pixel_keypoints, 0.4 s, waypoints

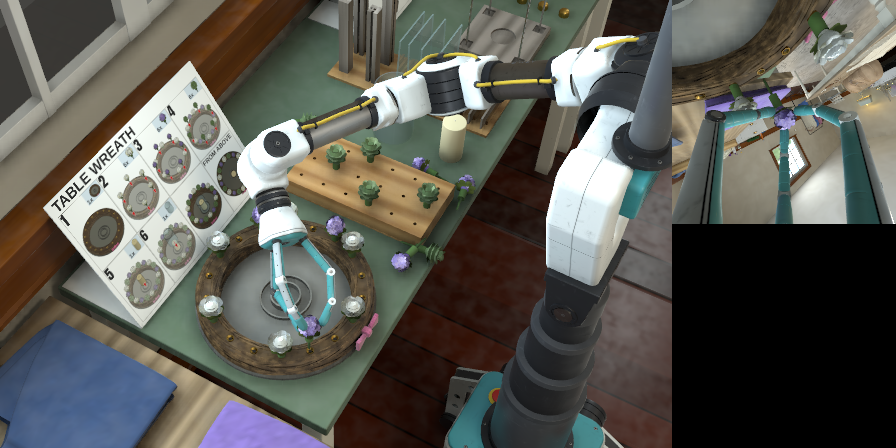R -47 168 1546, 28 94 -20, 59 -33 -74, 33, tips 0 -21 198, 20 12 199, -20 12 199. Base. Camera 2229, -1 -62 -78

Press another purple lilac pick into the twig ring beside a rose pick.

R453552504466656503478648510t500529489i459477480m539478481 B500500500
